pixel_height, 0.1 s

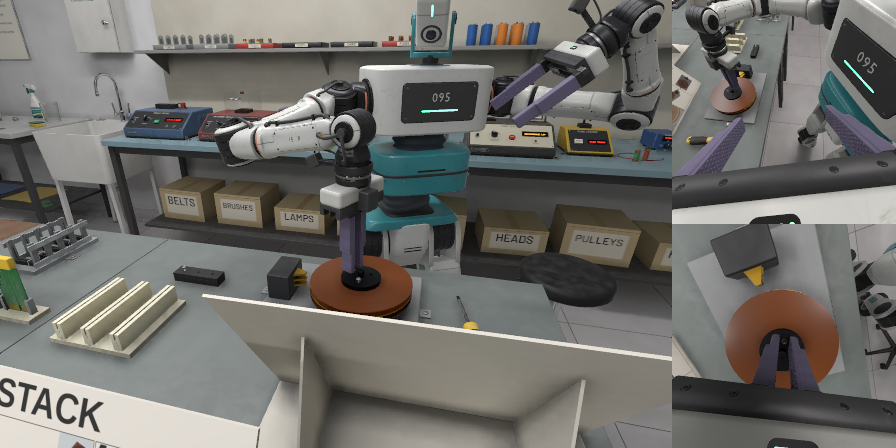R 30 372 638, 0 100 0, 66 0 75, 16. L 359 109 811, -75 66 11, 4 -12 99, 128. Base. Camera 463, 0 41 91, 100 1 0

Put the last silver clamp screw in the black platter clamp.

R341249117499496501500 L507109354 B500500500
